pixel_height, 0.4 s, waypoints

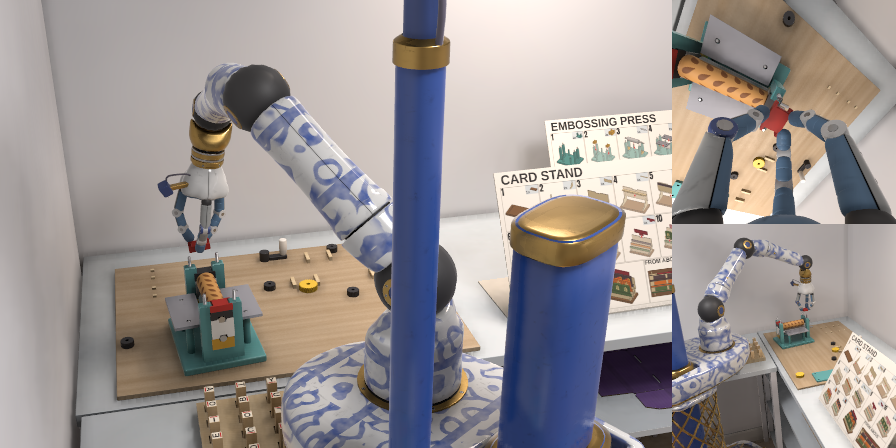R -266 743 1534, -18 98 0, -28 -5 96, 22, tips 0 -28 151, 13 7 148, -13 7 146. Base. Camera 935, 0 43 91, 100 1 0

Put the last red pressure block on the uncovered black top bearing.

R200238187499497499486t500504499i500499499m502496499 B500500500
